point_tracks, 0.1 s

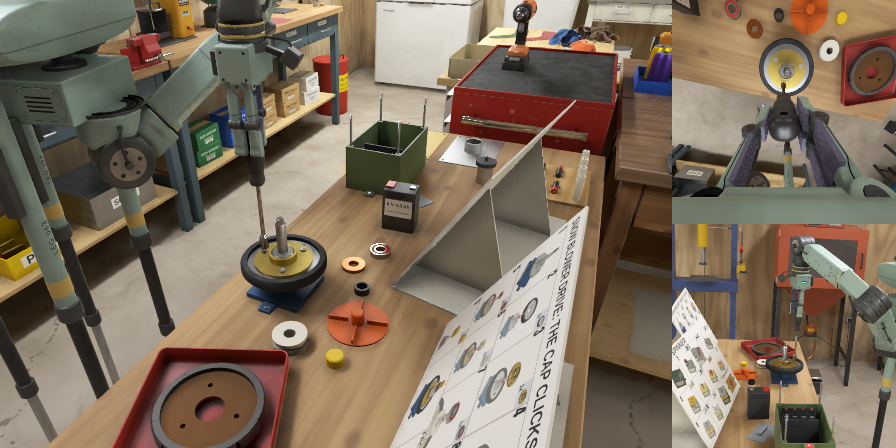R -128 -133 762, 2 86 52, -24 50 -83, 31. Base. Camera 570, -2 -85 -53
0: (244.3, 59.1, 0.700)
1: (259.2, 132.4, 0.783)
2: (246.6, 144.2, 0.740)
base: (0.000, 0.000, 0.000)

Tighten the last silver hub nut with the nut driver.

0: (243.7, 58.0, 0.701)
1: (251.3, 132.5, 0.780)
2: (254.4, 141.8, 0.746)
